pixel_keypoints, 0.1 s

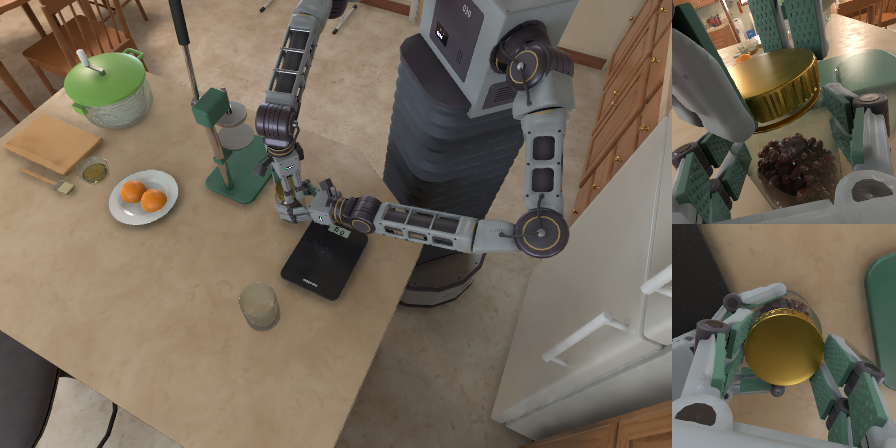R -126 -100 1148, 2 54 84, -46 -74 48, 65. L -126 -68 1199, -88 -20 43, 41 -77 48, 78. Camera 1056, 0 -54 -84

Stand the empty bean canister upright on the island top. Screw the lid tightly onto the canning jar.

R446397501452459502451426501 L491473499460445496446479501
